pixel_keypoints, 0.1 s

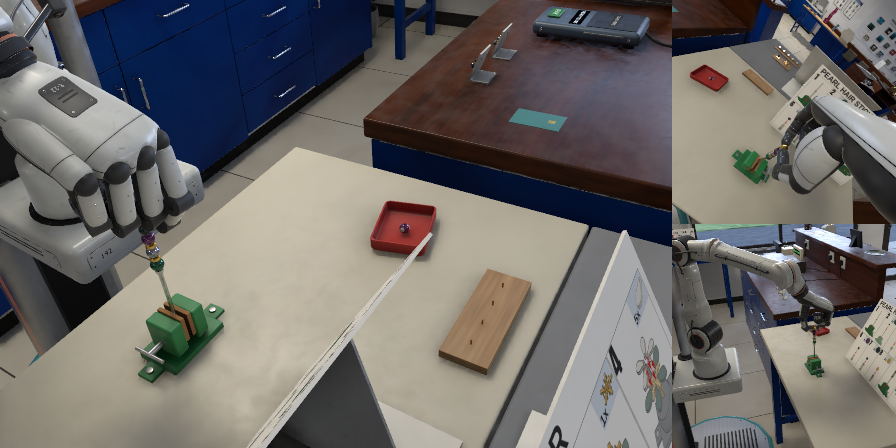R -208 6 661, 7 77 63, 92 20 -35, 0, tips 25 51 154, 26 80 156, 9 62 93, -14 58 83, -31 58 75. Camera 579, -8 -79 -61

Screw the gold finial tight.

R273360503300502502312510498t500504498i501496498m500500497r499501498l500501498
